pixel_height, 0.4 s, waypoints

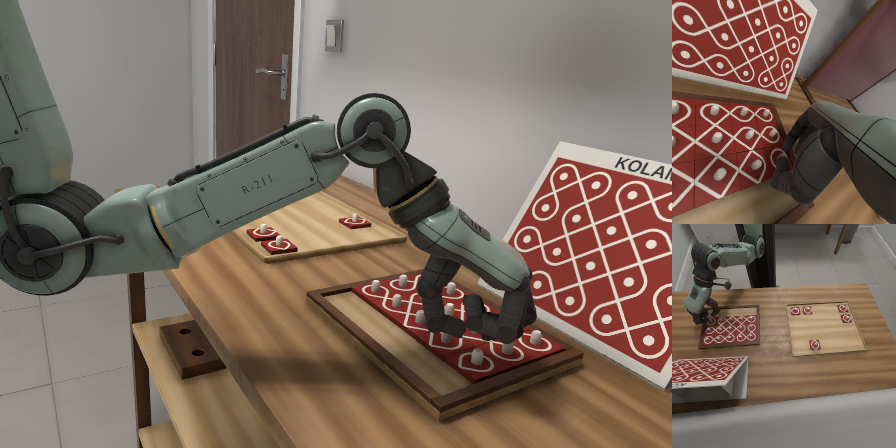R 175 298 515, 4 100 -2, 98 -4 -22, 5, tips 22 38 128, 24 72 130, 8 53 88, -13 49 79. Base. Camera 340, 2 31 95, 100 -7 0

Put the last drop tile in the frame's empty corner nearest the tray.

R385275063500449505501t500500501i500501501m499500501r500500501
